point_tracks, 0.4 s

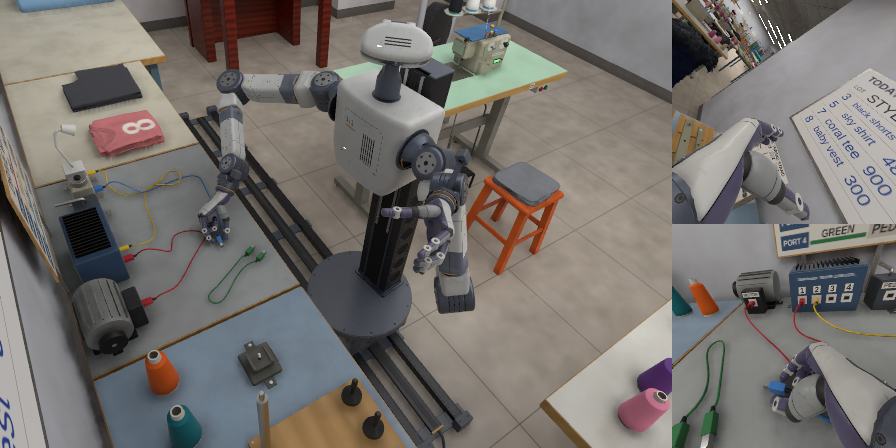R -356 41 1382, 24 97 10, -90 26 -36, 13, tips 15 27 125, 15 66 125, 6 44 74, -10 40 66, -21 39 60. L 122 18 819, -87 18 -46, -45 -67 60, 96, tips 15 12 123, 21 -106 124, 4 -106 125, -13 -107 122, -28 -104 102. Base. Camera 1851, 8 -70 -71
0: (206.8, 198.0, 1.370)
1: (222.8, 235.0, 1.388)
2: (212.1, 238.0, 1.376)
3: (0.015, 0.027, 0.125)
4: (0.015, 0.066, 0.125)
5: (0.006, 0.044, 0.074)
6: (-0.010, 0.040, 0.066)
7: (-0.021, 0.039, 0.060)
10: (453.6, 221.2, 0.873)
11: (386.6, 211.8, 0.853)
12: (421.3, 255.8, 0.784)
13: (0.015, 0.012, 0.123)
14: (0.021, -0.106, 0.124)
15: (0.004, -0.106, 0.125)
16: (-0.013, -0.107, 0.122)
17: (-0.028, -0.104, 0.102)
base: (0.000, 0.000, 0.000)

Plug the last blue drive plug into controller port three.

0: (206.9, 198.0, 1.370)
1: (221.3, 235.4, 1.386)
2: (213.7, 237.5, 1.378)
3: (0.015, 0.034, 0.124)
4: (0.015, 0.059, 0.125)
5: (0.007, 0.043, 0.073)
10: (453.5, 221.3, 0.873)
11: (386.4, 211.9, 0.853)
12: (421.1, 255.9, 0.784)
